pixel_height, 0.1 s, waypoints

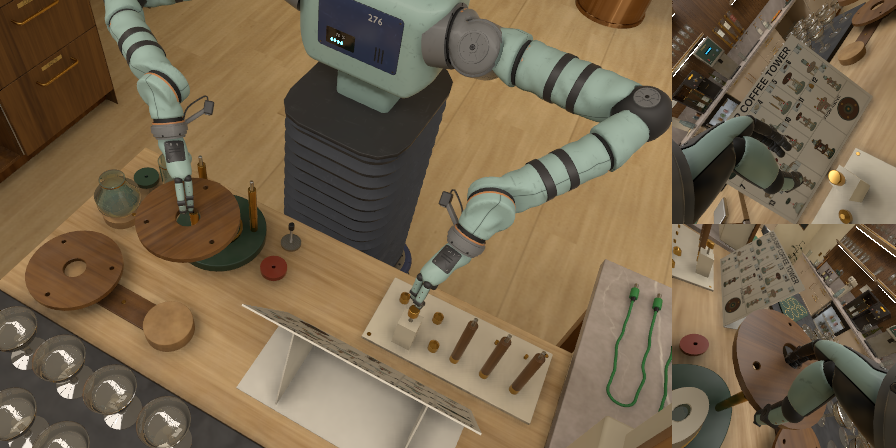R -221 885 745, 0 100 0, 22 0 -98, 68, tips 13 0 105, 17 80 105, 4 82 105. L 231 884 542, 0 100 0, 69 0 73, 30, tips 10 -18 104, 17 -61 106, 3 -61 105. Base. Camera 1115, 6 79 61, 100 -8 0

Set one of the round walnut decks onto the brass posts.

R186180231500474500485t502536496i500475499m500487500 L425291230500500500501t500500500m501500501 B500500500
